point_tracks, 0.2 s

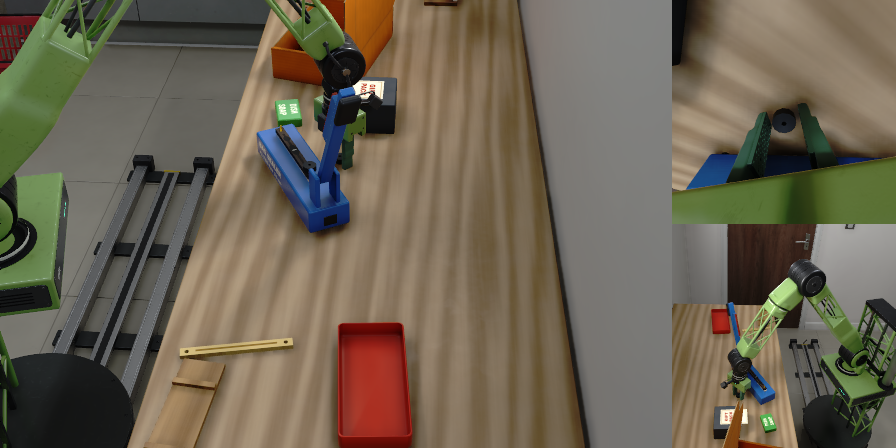R 8 -128 1902, 1 78 62, 64 47 -61, 36. Base. Camera 1088, -2 -78 -62
0: (338.4, 112.4, 1.827)
1: (330.6, 155.9, 1.919)
2: (347.7, 167.5, 1.885)
base: (0.000, 0.000, 0.000)

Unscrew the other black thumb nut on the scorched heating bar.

0: (338.3, 107.2, 1.819)
1: (330.7, 151.1, 1.912)
2: (347.5, 162.8, 1.877)
